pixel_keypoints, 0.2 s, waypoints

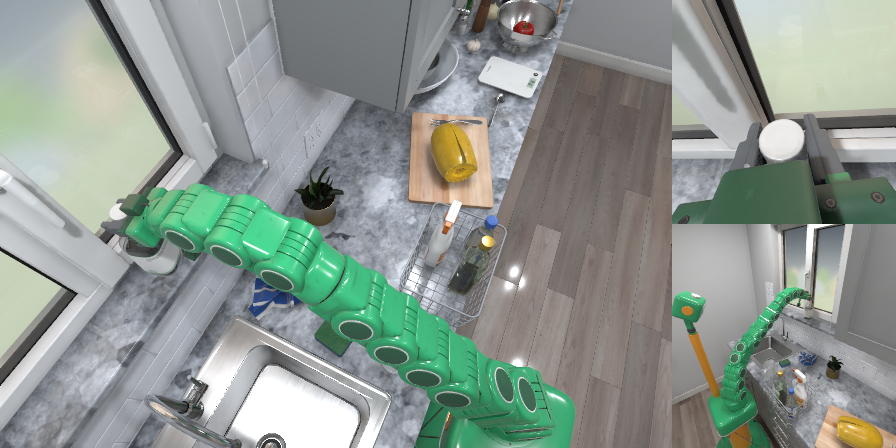R -400 -14 749, -85 -2 53, 31 -83 46, 41. Camera 1169, -2 -49 -87

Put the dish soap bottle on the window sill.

R323488500277504503292470497
